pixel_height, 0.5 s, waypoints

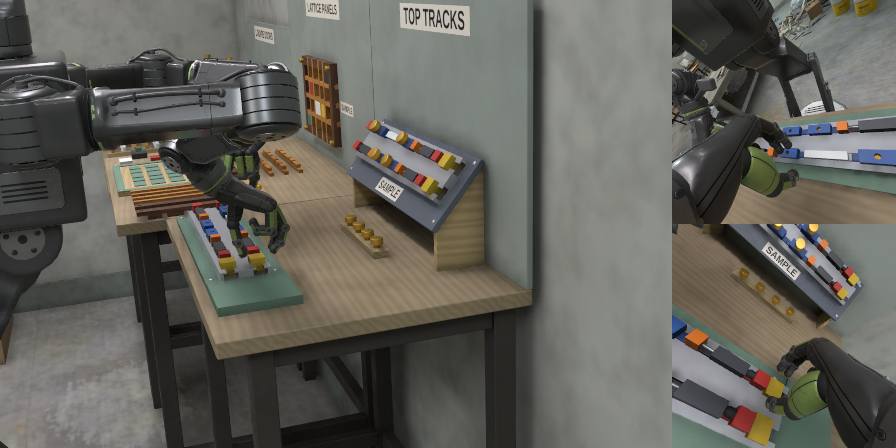R -165 459 1461, 4 100 1, 96 -4 28, 38, tips 18 19 126, 24 72 125, 7 72 126, -10 40 66, -21 39 60. L -209 403 1681, 0 100 0, 67 0 75, 30, tips 15 -24 124, 24 -69 125, 6 -70 125, -10 -40 66, -21 -39 60. Base. Camera 516, -2 28 96, 100 6 0

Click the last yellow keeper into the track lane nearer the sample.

R255253045499500502497t498503499i500500500m500500500r500500500l500500500 L242187113500500500500t500500500i500500500m500500500r500500500l500500500 B500500500
